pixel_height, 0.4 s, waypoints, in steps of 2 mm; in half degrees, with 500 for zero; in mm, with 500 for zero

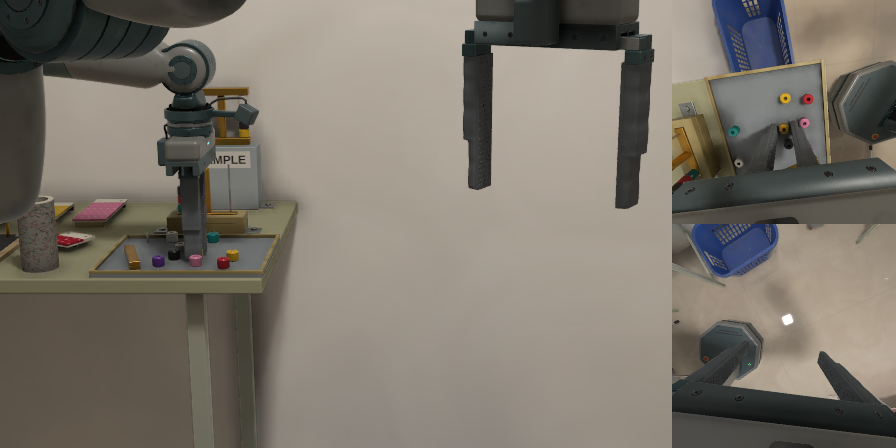R 181 207 948, 0 100 0, 80 0 -60, 128. L -210 423 1550, -1 100 0, -7 0 -100, 26. Camera 1244, -1 25 97, 100 2 0

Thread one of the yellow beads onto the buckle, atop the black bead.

R550182518 L195247410500500500486
